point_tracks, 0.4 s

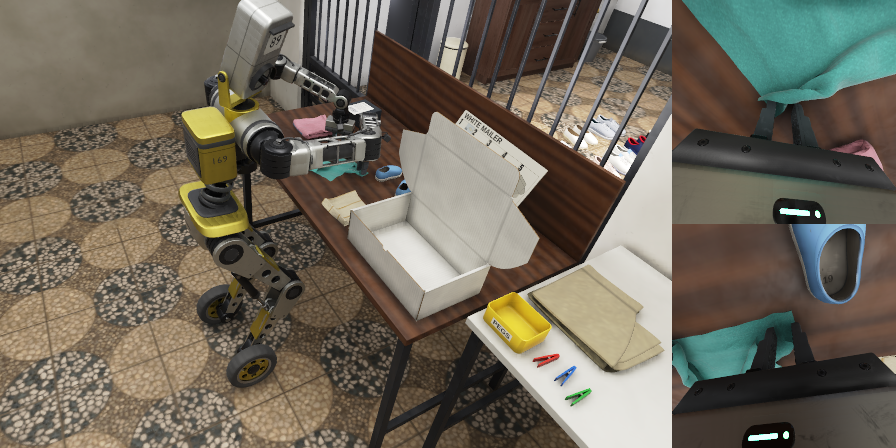R 99 -212 1849, -8 76 65, 49 60 -64, 22. L 9 -319 1966, -8 76 64, -96 -23 16, 23. Base. Camera 1824, 8 -76 -64
0: (364.5, 141.4, 1.772)
1: (357.8, 165.5, 1.863)
2: (363.5, 171.2, 1.836)
10: (339.6, 119.3, 1.889)
11: (332.2, 144.5, 1.970)
12: (342.1, 146.6, 1.963)
base: (0.000, 0.000, 0.000)

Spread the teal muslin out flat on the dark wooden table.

0: (365.1, 141.7, 1.767)
1: (357.9, 165.4, 1.860)
2: (364.8, 172.2, 1.828)
10: (339.2, 118.3, 1.890)
11: (330.9, 143.4, 1.971)
12: (342.5, 145.8, 1.964)
